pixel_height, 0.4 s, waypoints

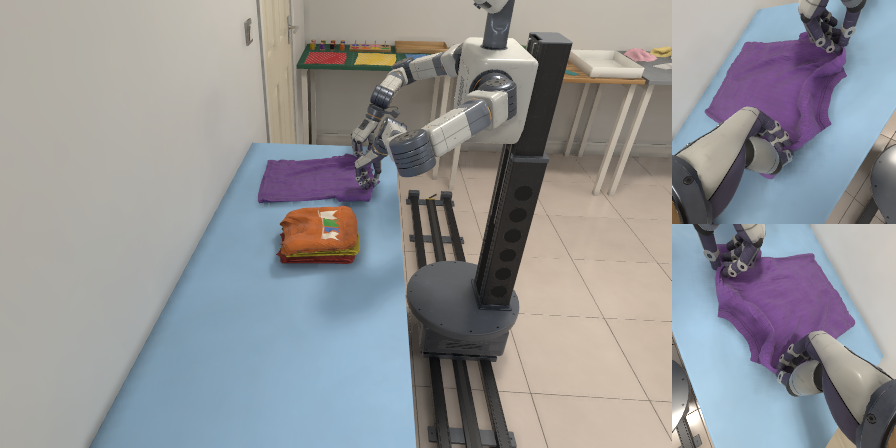R 119 779 1652, 16 99 7, -85 17 -50, 0, tips 16 46 122, 21 58 125, 4 55 124, -12 52 121, -27 53 109. L 124 780 1441, 16 99 -7, 85 -17 -50, 0, tips 16 -40 123, 21 -55 125, 4 -55 125, -12 -51 122, -28 -53 109. Base. Camera 816, 0 55 84, 100 -1 0

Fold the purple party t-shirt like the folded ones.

R367155031497507500501t501508497i499491497m500498499r500500500l500500500 L372186030503492499500t500497499i500503499m500500500r500500500l500500500
